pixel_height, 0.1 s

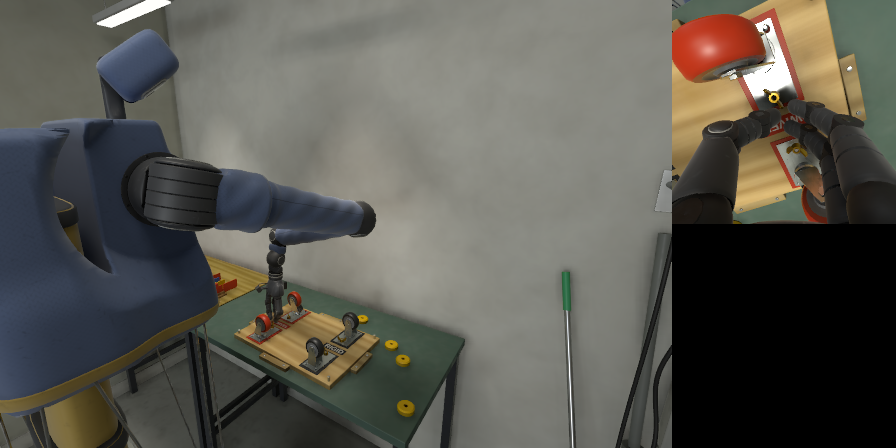R -269 755 1301, -6 100 -3, -47 -1 88, 5, tips 0 -15 176, 15 14 177, -15 11 177. Base. Camera 826, 0 26 97, 100 1 0

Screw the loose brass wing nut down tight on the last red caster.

R271312084500487506528t500486500i500513500m500516501 B500500500
